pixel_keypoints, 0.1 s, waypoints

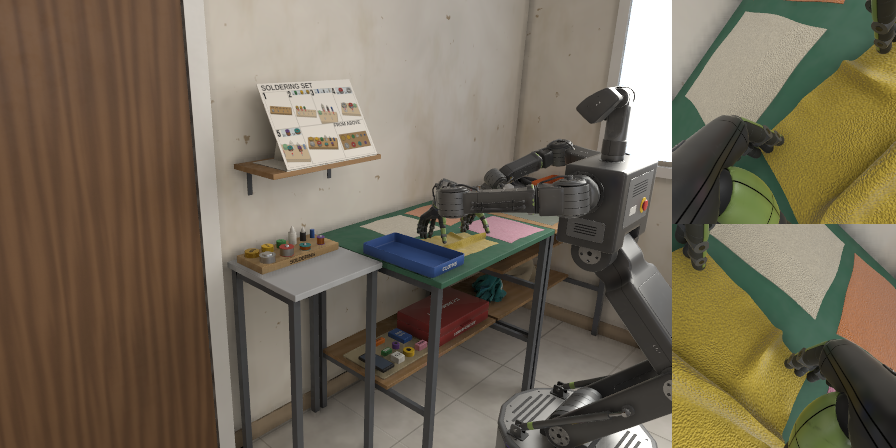R 544 23 2096, 14 98 15, -60 -4 80, 96, tips 15 -12 123, 21 106 124, 4 106 126, -13 107 122, -28 103 103. L 377 52 2020, 4 98 17, 34 15 -93, 96, tips 15 13 123, 21 -105 125, 4 -106 125, -13 -107 121, -28 -104 102. Base. Camera 711, 0 -95 -31

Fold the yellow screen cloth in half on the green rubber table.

R634464500649511500625507500t500499500i500500500m500500500r500500500l500501499 L597473503605524504590515503t500499500i500498500m500500500r500500501l500501501
